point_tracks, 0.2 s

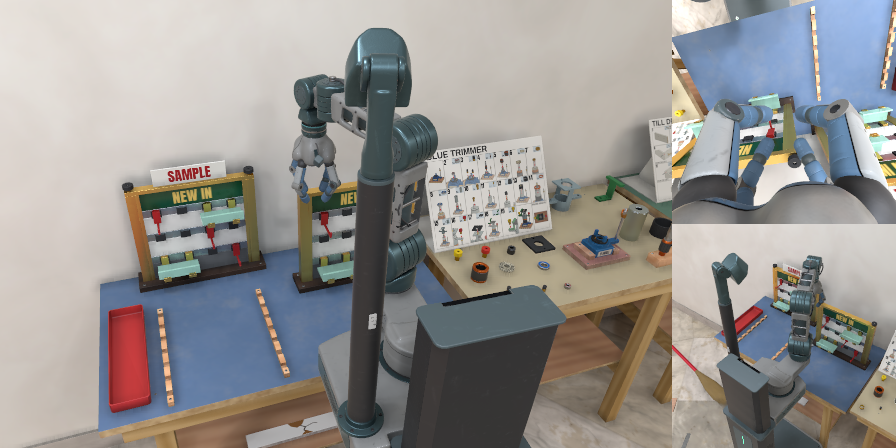R -54 -83 1407, -1 83 56, -80 -35 50, 48, tips 0 -33 157, 33 0 158, 0 33 157, -33 0 158. Base. Camera 1096, 2 -83 -55
0: (313.2, 147.2, 1.340)
1: (324.1, 194.6, 1.390)
2: (303.3, 186.1, 1.423)
3: (0.000, -0.033, 0.157)
4: (0.033, 0.000, 0.158)
5: (0.000, 0.033, 0.157)
6: (-0.033, 0.000, 0.158)
base: (0.000, 0.000, 0.000)

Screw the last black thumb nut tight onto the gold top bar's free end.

done
